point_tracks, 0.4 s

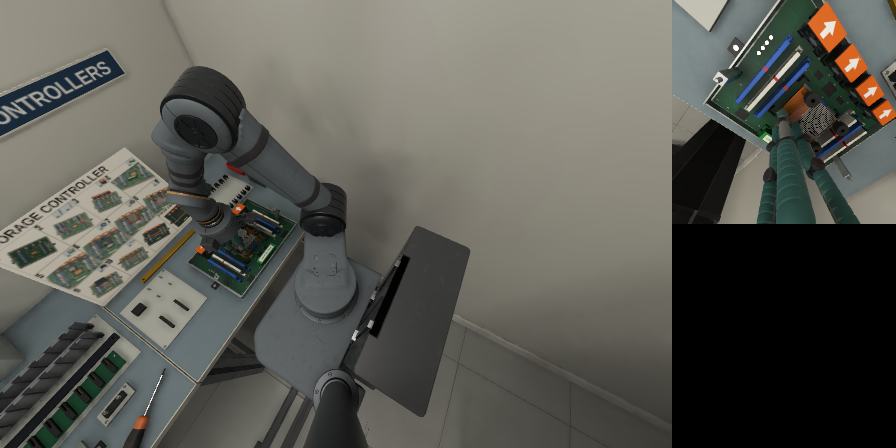R -320 84 746, 0 51 86, -84 -46 28, 20. Base. Camera 753, 0 -51 -86
0: (223.5, 230.9, 0.643)
1: (243.4, 251.2, 0.740)
2: (234.7, 245.3, 0.751)
base: (0.000, 0.000, 0.000)

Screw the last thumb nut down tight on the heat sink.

0: (223.6, 230.8, 0.643)
1: (238.5, 252.6, 0.738)
2: (239.5, 243.9, 0.754)
